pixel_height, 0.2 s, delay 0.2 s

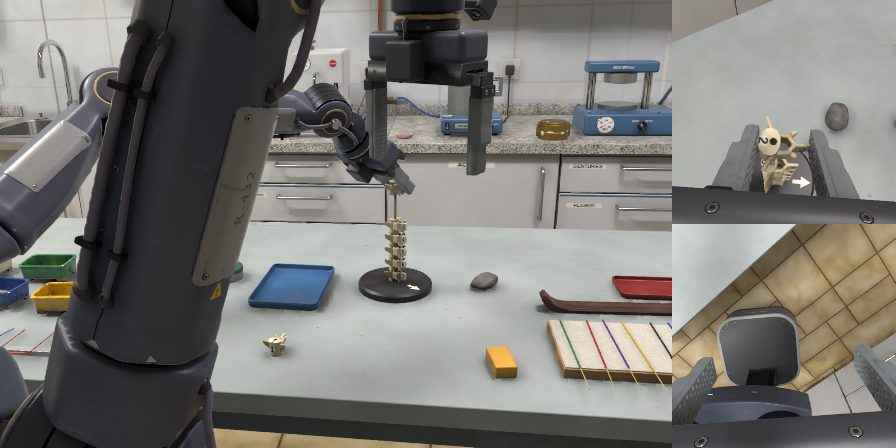R 87 142 640, 0 100 0, 74 0 -68, 110. L 103 300 1109, 55 68 48, 66 0 -75, 39. Camera 506, -1 32 95, 100 3 0

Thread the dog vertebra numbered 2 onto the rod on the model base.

R423153365500500500500 L397200175500500500491
